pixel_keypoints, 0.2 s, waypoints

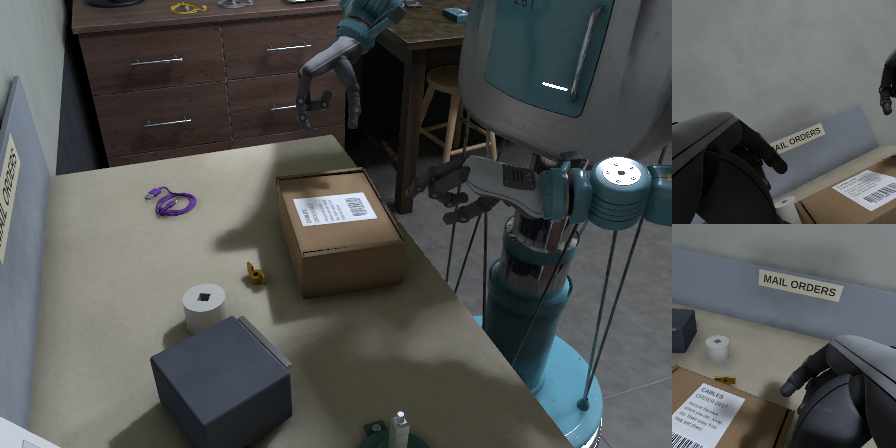R -12 -162 952, 9 99 4, -97 10 -22, 40, tips 15 9 124, 15 84 125, 6 43 74. L 131 -27 803, -68 36 64, 73 46 51, 39, tips 15 -9 124, 15 -84 126, 6 -44 75. Base. Camera 577, 1 -82 -57

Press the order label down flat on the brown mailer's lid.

R476206530500313530467317532t500500500i500500500m500500500 L682409421616487432587459432t500500500i500500500m500500500 B500500500
